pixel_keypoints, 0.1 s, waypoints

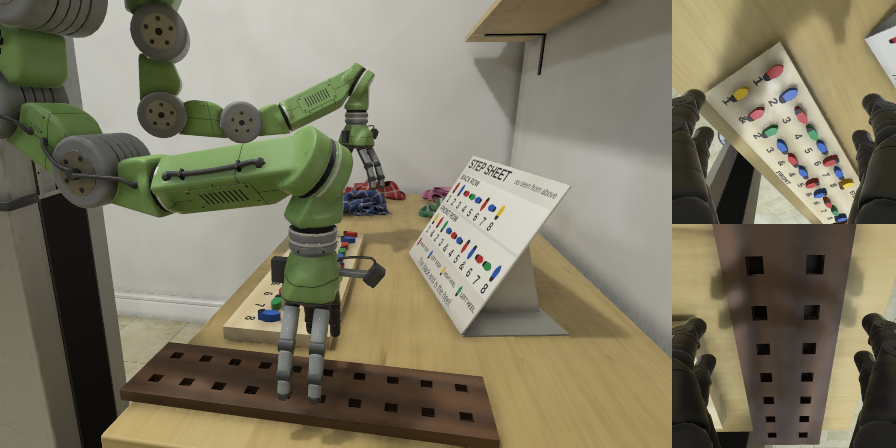R -31 175 562, -1 96 27, -16 26 -95, 126, tips 18 -74 147, 18 74 147, -18 74 146, -18 -74 146. L 51 -114 1125, -1 96 26, 74 19 -65, 126, tips 18 74 147, 18 -74 147, -18 -74 147, -18 74 147. Base. Camera 379, 1 -96 -27

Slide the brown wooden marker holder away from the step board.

R476570503487655501463747501t500500500i500499500m500500500 L519367500539440500498430501 B500500500
